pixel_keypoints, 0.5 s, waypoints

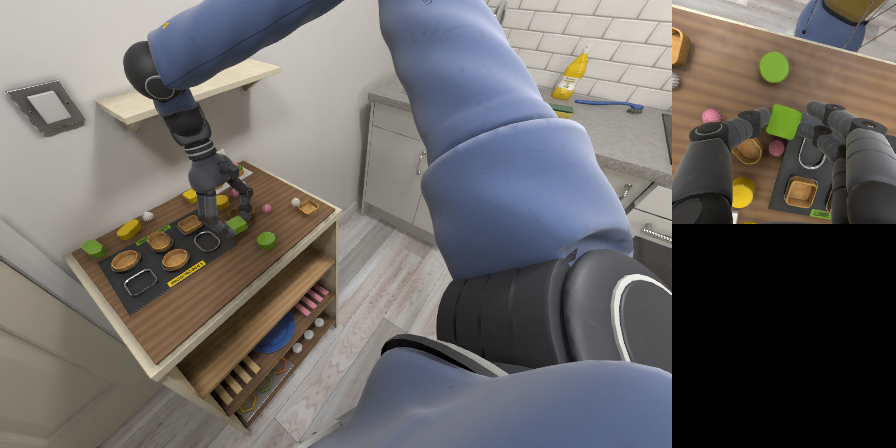R -256 -9 695, 20 80 56, -50 58 -65, 40, tips 0 -29 177, 15 38 178, -15 28 176. Base. Camera 563, 0 -70 -71

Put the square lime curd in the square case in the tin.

R347432472379480489374497496t500506498i500500500m500492498 B500500500
